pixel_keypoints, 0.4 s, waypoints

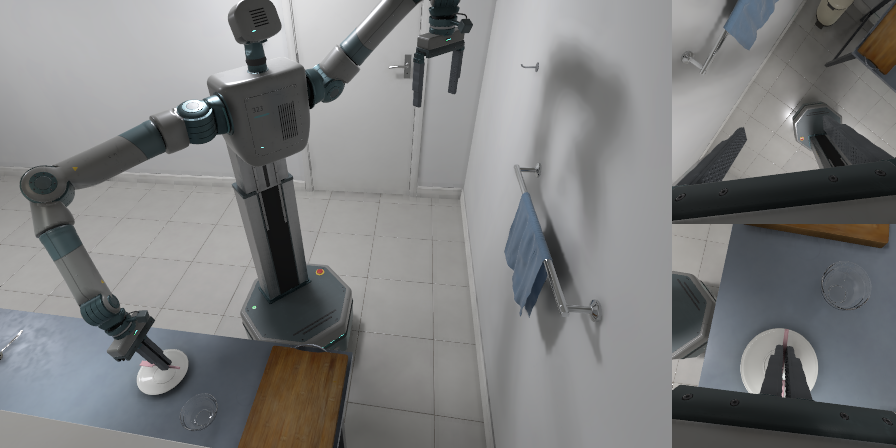R -500 408 1137, 40 74 54, -17 64 -75, 5. L 281 -364 1103, 6 77 63, -82 40 -41, 128. Camera 1070, -6 -77 -63

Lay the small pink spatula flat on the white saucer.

R301673506330700508325716503 L602241500578318500616297500
